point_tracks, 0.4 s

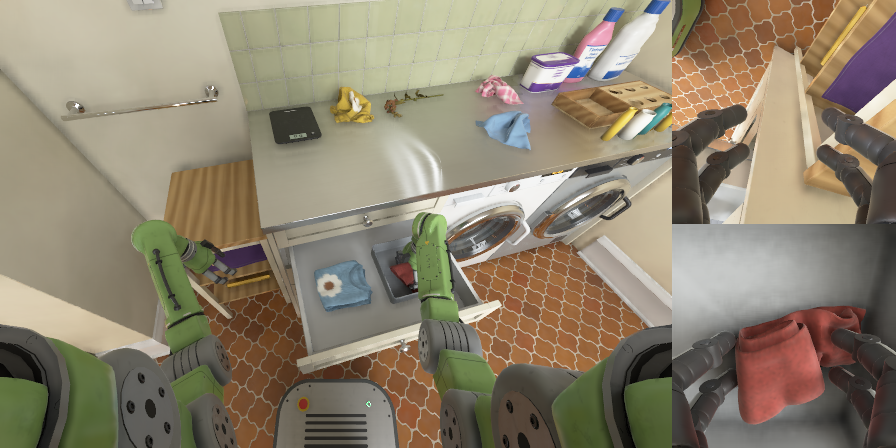R 258 168 886, 1 63 78, 34 73 -60, 77, tips 18 -47 147, 18 46 147, -18 47 147, -18 -47 147. L -357 134 799, 23 41 88, -68 -58 44, 60, tips 18 38 147, 18 -38 146, -18 -38 147, -18 38 147. Base. Head 0 53. Camera 842, 0 -60 -80
0: (417.1, 252.6, 0.792)
1: (402.1, 259.8, 0.914)
2: (416.3, 283.2, 0.857)
3: (0.018, -0.047, 0.147)
4: (0.018, 0.046, 0.147)
5: (-0.018, 0.047, 0.147)
6: (-0.018, -0.047, 0.147)
10: (194.6, 254.0, 0.693)
11: (215.8, 257.4, 0.817)
12: (228.1, 274.0, 0.781)
13: (0.018, 0.038, 0.147)
14: (0.018, -0.038, 0.146)
15: (-0.018, -0.038, 0.147)
16: (-0.018, 0.038, 0.147)
base: (0.000, 0.000, 0.000)
head: (0.000, 0.921)

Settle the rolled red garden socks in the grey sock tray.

0: (417.7, 247.0, 0.774)
1: (404.4, 258.5, 0.888)
2: (414.6, 275.1, 0.847)
3: (0.018, -0.035, 0.147)
4: (0.018, 0.027, 0.147)
5: (-0.018, 0.028, 0.147)
6: (-0.018, -0.028, 0.147)
10: (194.5, 254.1, 0.692)
11: (215.7, 257.5, 0.816)
12: (227.9, 274.1, 0.781)
14: (0.018, -0.038, 0.147)
